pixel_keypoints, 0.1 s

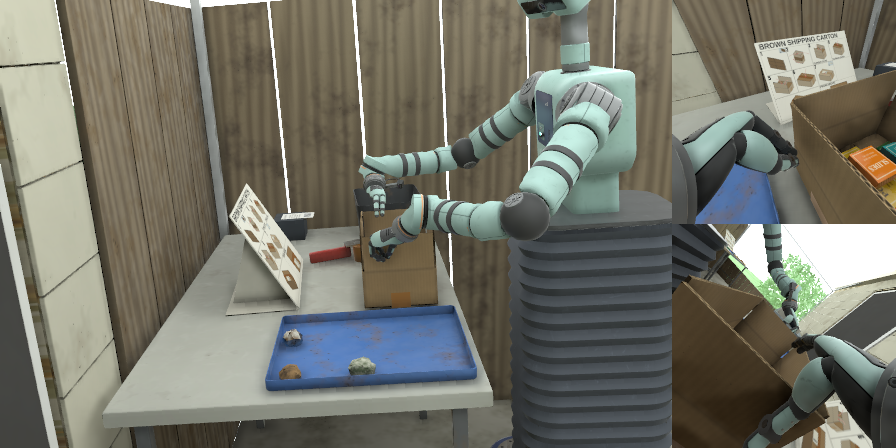R 126 -8 1943, 5 99 -16, -8 -16 -98, 81, tips 13 -28 93, 18 106 93, 3 107 94. L 117 76 1696, 10 61 79, 100 -7 -7, 0, tips 13 -32 105, 17 -41 105, 4 -42 106. Base. Camera 660, -8 -96 -25

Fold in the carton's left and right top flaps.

R541431492544498493543489492t500500500m500500500 L544497506551541506543541506t500495499i500502499m500501499 B500500500
